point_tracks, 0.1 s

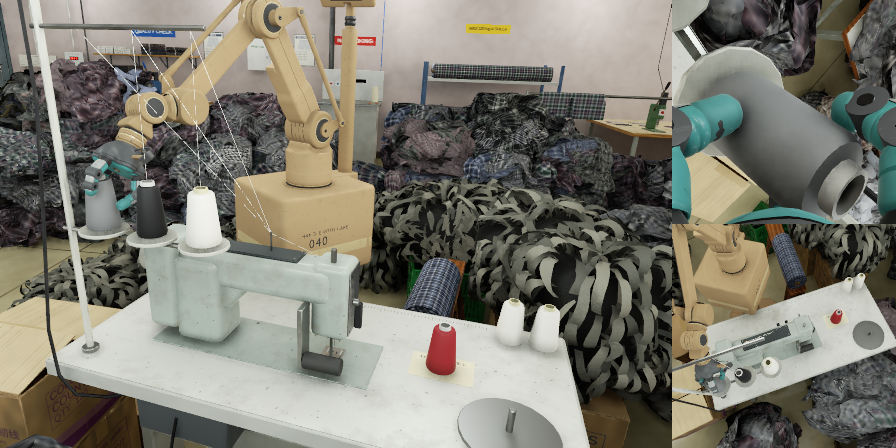R -497 -63 1022, -32 91 -27, -85 -40 -34, 62, tips 0 -39 119, 37 21 119, -36 21 119. Camera 1458, 3 -94 -33
0: (127.2, 145.2, 1.053)
1: (122.0, 201.6, 1.035)
2: (83.2, 185.7, 1.008)
3: (0.000, -0.039, 0.119)
4: (0.037, 0.021, 0.119)
5: (-0.036, 0.021, 0.119)

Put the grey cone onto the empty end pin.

0: (127.1, 144.8, 1.053)
1: (121.9, 201.2, 1.035)
2: (83.4, 185.5, 1.007)
3: (0.000, -0.040, 0.119)
4: (0.038, 0.021, 0.119)
5: (-0.038, 0.021, 0.119)
